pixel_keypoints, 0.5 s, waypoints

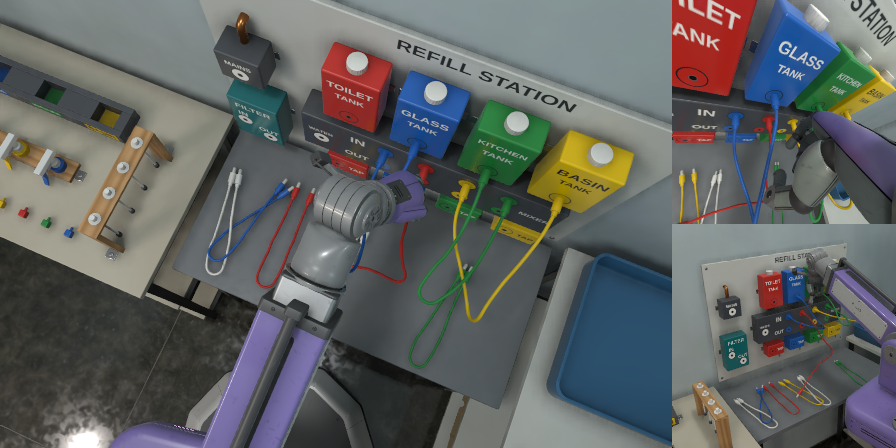R 83 -33 913, -10 26 96, 86 -46 21, 15, tips 17 24 104, 17 71 106, 6 36 87, -9 32 78, -18 32 70. Base. Camera 2017, -1 -25 -97

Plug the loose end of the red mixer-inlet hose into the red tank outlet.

R489408612484472589495456591t500500500i500500500m500499500r500500500l501500500 B500500500
